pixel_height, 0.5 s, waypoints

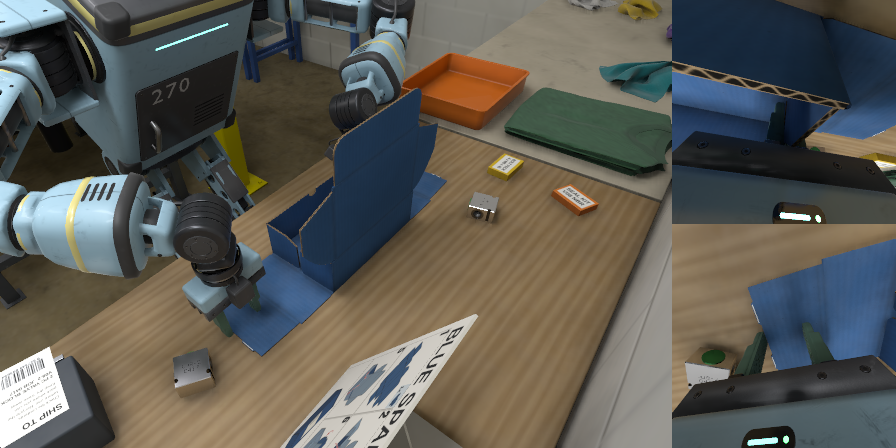R -179 581 416, 3 100 4, 65 -6 76, 50. L 85 577 689, 32 91 -27, 64 0 77, 2. Base. Camera 595, -2 68 74, 100 4 0

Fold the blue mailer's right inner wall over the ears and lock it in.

R241310024502500498499 L386206007500499499498
